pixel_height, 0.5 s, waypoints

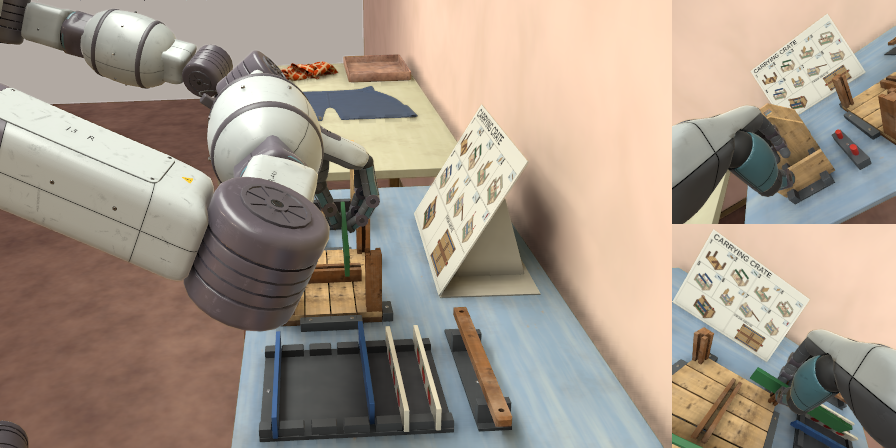R -1 456 1132, 5 100 0, 100 -5 4, 1, tips 21 47 153, 29 69 155, 6 69 154. L -119 501 1524, 14 99 1, -99 14 -4, 22, tips 21 -37 154, 30 -79 154, 6 -79 154. Base. Camera 623, -1 38 92, 100 3 0

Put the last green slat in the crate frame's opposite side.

R363188170501500499499t502515494i500490497m500495498 L285167122500500500501t500501499i500500500m500500500 B500500500
